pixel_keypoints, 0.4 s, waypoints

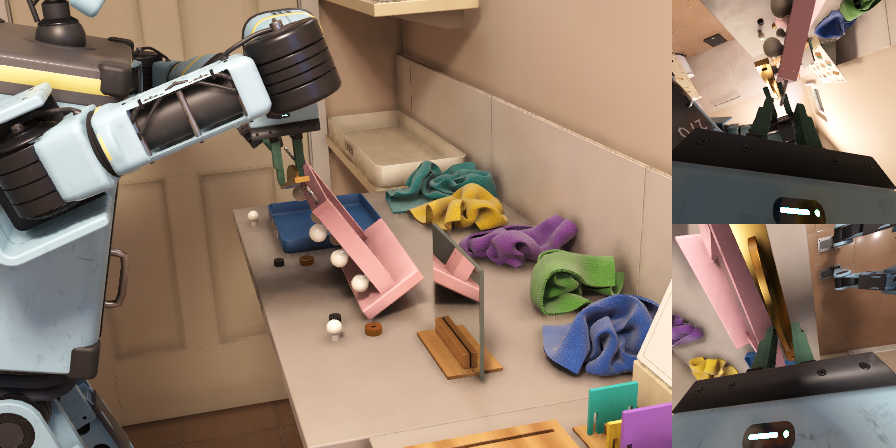R -75 -80 1373, 11 93 35, -97 17 -14, 21. L -94 -146 1482, 37 54 -75, 79 -61 -6, 30. Base. Camera 586, -6 -94 -33

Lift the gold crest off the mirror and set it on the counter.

R445322501461427500449430502 L433347482463382481444406481
